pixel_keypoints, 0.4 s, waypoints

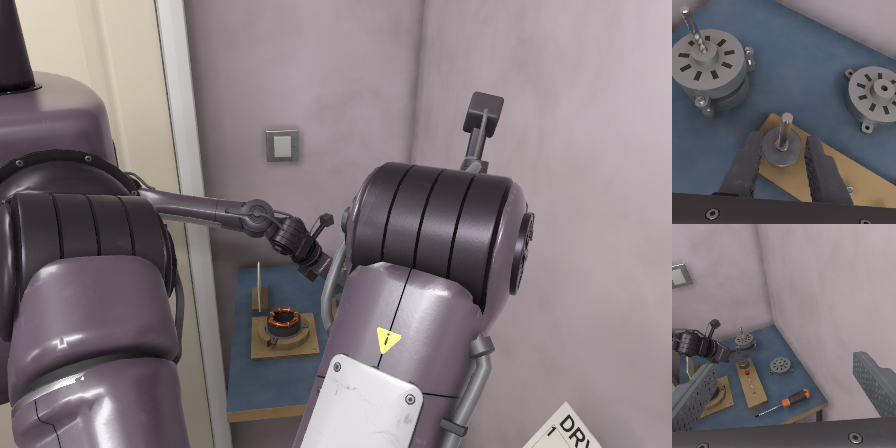R 124 -13 514, 19 -8 98, 98 13 -18, 110. L 7 134 1149, 53 52 67, 59 35 -73, 34. Base. Camera 707, 1 -91 -42

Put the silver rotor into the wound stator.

R618493502 L481558519514598518501584518 B500500500
